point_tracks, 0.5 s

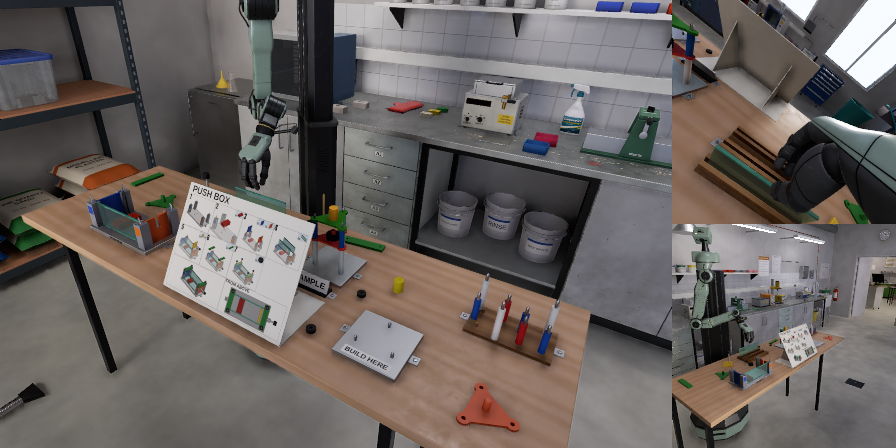R -267 -142 1450, -2 87 49, -54 40 -74, 17, tips 19 38 149, 31 74 150, 8 74 150, -13 48 80. Base. Camera 734, 2 -87 -49
0: (255.2, 148.2, 1.391)
1: (261.2, 180.0, 1.463)
2: (253.8, 183.5, 1.436)
3: (0.019, 0.038, 0.149)
4: (0.031, 0.074, 0.150)
5: (0.008, 0.074, 0.150)
6: (-0.013, 0.048, 0.080)
base: (0.000, 0.000, 0.000)

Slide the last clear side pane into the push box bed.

0: (255.7, 160.0, 1.410)
1: (262.0, 190.5, 1.484)
2: (254.7, 194.3, 1.456)
